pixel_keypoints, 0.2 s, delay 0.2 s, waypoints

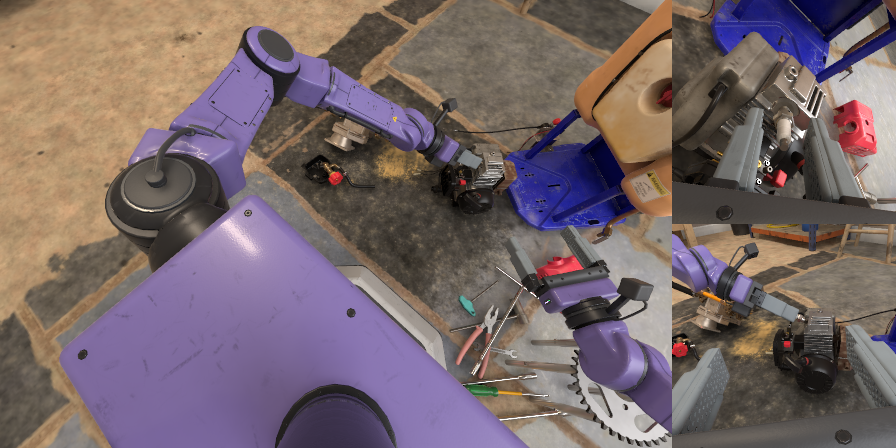R 377 30 529, -15 -82 56, 98 -20 -3, 94. L 344 -168 741, 88 21 43, 24 58 -78, 34. Camera 805, 0 -38 -92

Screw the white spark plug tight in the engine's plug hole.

R743617501 L598378502641398497623405505
